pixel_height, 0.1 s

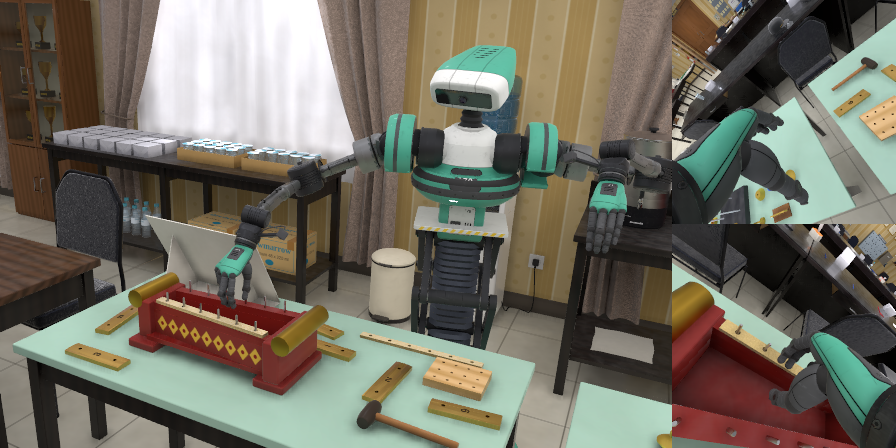R -231 686 1475, 3 100 0, -52 1 -86, 40, tips 15 19 125, 23 75 126, 6 74 126, -10 41 62, -22 40 56. L 621 453 1369, 0 100 1, 43 -1 90, 96, tips 15 12 123, 21 -106 124, 4 -106 125, -13 -107 122, -28 -104 102. Base. Camera 867, 1 30 95, 100 -4 0

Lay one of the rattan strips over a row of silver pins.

R259297180500499499501t501500500i500500500m500500500r500500502l500500502 L593238414 B500500500
